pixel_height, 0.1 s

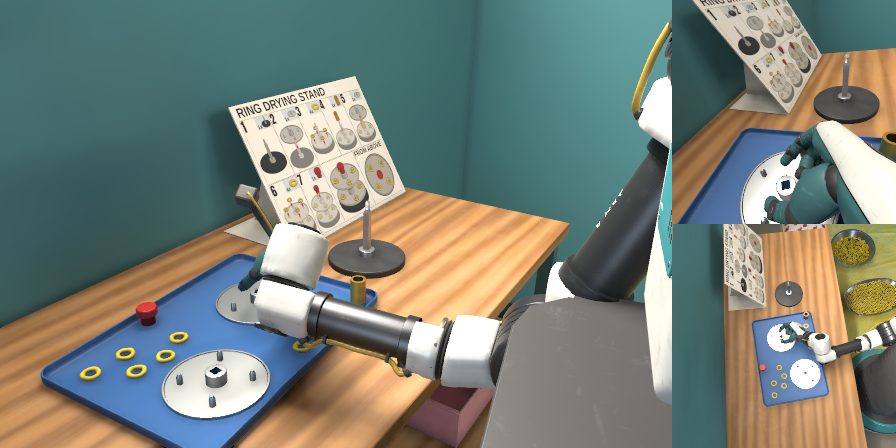R -128 448 833, -63 68 38, 52 0 86, 24, tips 15 20 124, 15 74 125, 6 43 74, -10 40 66, -21 39 60. Base. Camera 502, 0 39 92, 100 0 0

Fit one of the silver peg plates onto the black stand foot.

R255277053500500500501t500499500i500500500m500500499r500500500l500500500 B500500500
